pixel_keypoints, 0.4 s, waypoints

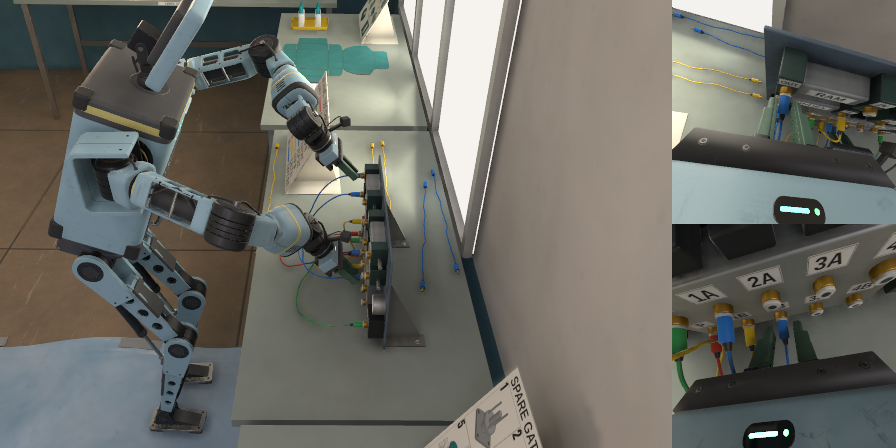R 48 143 1731, 64 61 46, 0 60 -80, 26. L 49 -144 1768, 65 60 47, 1 61 -79, 19. Base. Camera 1218, 1 -80 -61

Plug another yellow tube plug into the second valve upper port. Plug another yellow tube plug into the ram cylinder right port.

R486535498 L488379498515427496515414500 B500500500
